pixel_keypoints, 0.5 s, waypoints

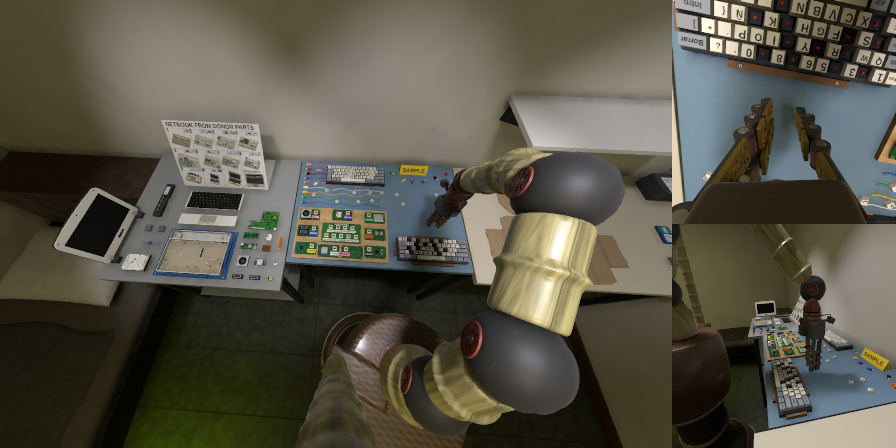R 414 -7 947, 0 45 89, -99 14 -7, 26. Base. Camera 919, 0 -45 -89

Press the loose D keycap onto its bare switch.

R580438576574459571566465565 B500500500
